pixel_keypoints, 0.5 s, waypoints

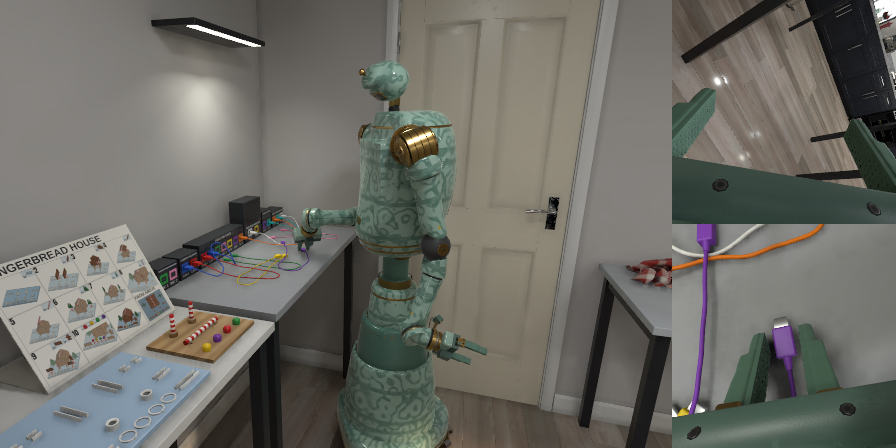R -139 100 1781, -22 59 78, 94 -8 33, 26. L 441 420 1325, 94 35 -6, 14 -52 -84, 110. Base. Camera 1437, 1 -97 -26

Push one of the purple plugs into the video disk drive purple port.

R472510501465535503469534498 L601674500 B500500500
